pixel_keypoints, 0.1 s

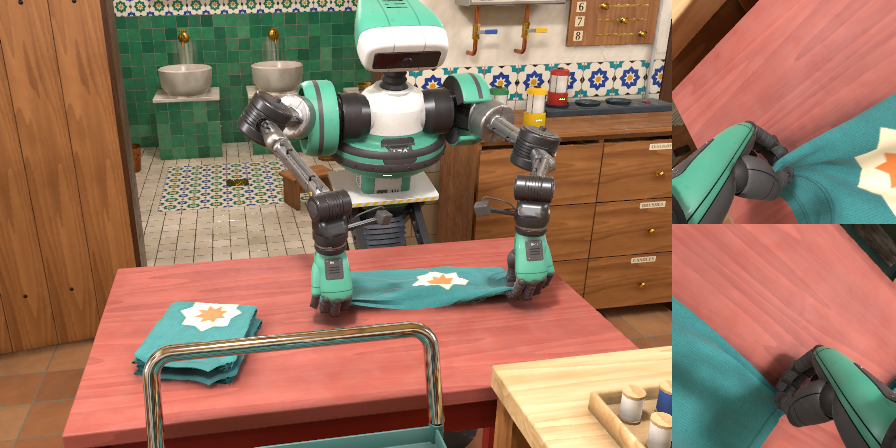R 1 152 1312, -9 49 87, 14 87 -47, 0, tips 15 44 122, 19 58 125, 4 57 125, -12 52 122, -28 54 109. L 358 128 1346, -8 55 83, -14 -83 53, 0, tips 17 -46 122, 21 -60 126, 4 -57 125, -13 -52 122, -28 -55 109. Base. Camera 644, -1 -93 -36

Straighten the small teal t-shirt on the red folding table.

R505573500499605500500619500t503522489i500484493m500493497r500500500l500501500 L692549499t502478489i499518493m501507497r500500500
